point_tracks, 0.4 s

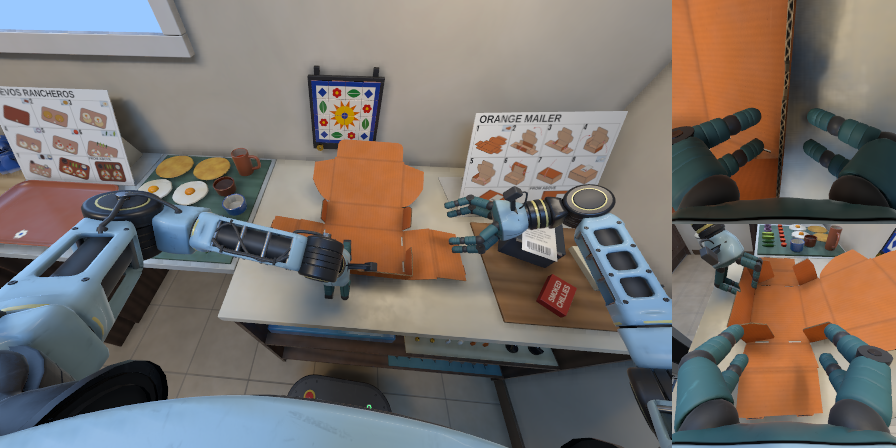R 278 6 547, -85 17 50, 16 -82 55, 83, tips 19 -50 131, 19 50 131, -19 50 131, -19 -50 131. L 15 119 599, 18 27 95, -6 96 -27, 41, tips 19 29 113, 19 -28 113, -19 -29 113, -19 28 112. Base. Head 8 52. Camera 578, 0 -61 -79
0: (516.2, 216.2, 0.487)
1: (455.8, 244.6, 0.518)
2: (450.6, 208.4, 0.576)
3: (0.019, -0.050, 0.131)
4: (0.019, 0.050, 0.131)
5: (-0.019, 0.050, 0.131)
6: (-0.019, -0.050, 0.131)
10: (331.8, 264.3, 0.486)
11: (340.1, 281.4, 0.591)
12: (341.3, 257.5, 0.607)
13: (0.019, 0.029, 0.113)
14: (0.019, -0.028, 0.113)
15: (-0.019, -0.029, 0.113)
16: (-0.019, 0.028, 0.112)
base: (0.000, 0.000, 0.000)
head: (0.140, 0.907)

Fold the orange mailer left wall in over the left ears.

0: (514.6, 216.7, 0.489)
1: (454.7, 246.3, 0.519)
2: (449.4, 208.0, 0.580)
3: (0.019, -0.054, 0.131)
4: (0.019, 0.053, 0.131)
5: (-0.019, 0.053, 0.131)
6: (-0.019, -0.053, 0.131)
10: (330.1, 259.1, 0.462)
11: (338.9, 277.9, 0.567)
12: (340.7, 253.2, 0.583)
13: (0.019, 0.028, 0.112)
15: (-0.019, -0.030, 0.112)
16: (-0.019, 0.029, 0.112)
head: (0.137, 0.908)
